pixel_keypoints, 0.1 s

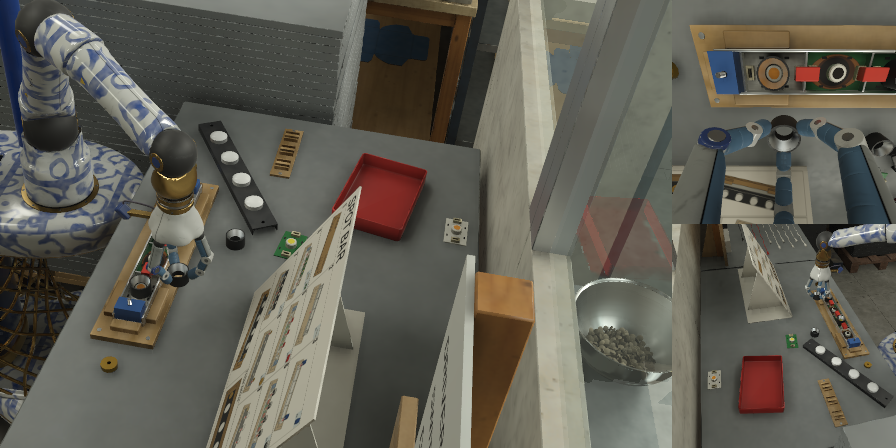R -276 79 1445, -10 75 65, 61 -47 63, 33, tips 0 -24 146, 21 12 146, -22 12 146. Base. Camera 1110, 10 -75 -65

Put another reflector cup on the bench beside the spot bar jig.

R350518491344604494360587487t500511496i487492494m514493494 B500500500
